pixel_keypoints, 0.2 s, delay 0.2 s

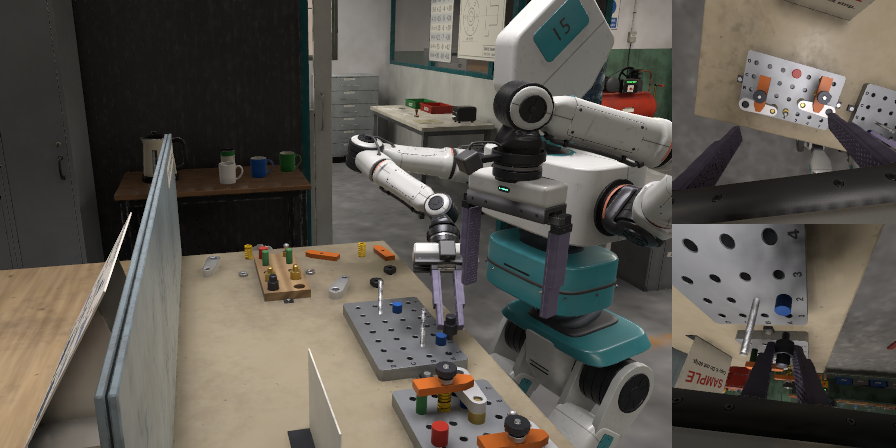R 221 190 1174, -3 85 -53, 100 1 -4, 27. L 241 94 860, 0 95 30, -59 -24 77, 128. Base. Camera 1476, 0 -95 -30

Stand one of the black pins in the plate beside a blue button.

R608575505606657505616657506 L675476500 B500500500
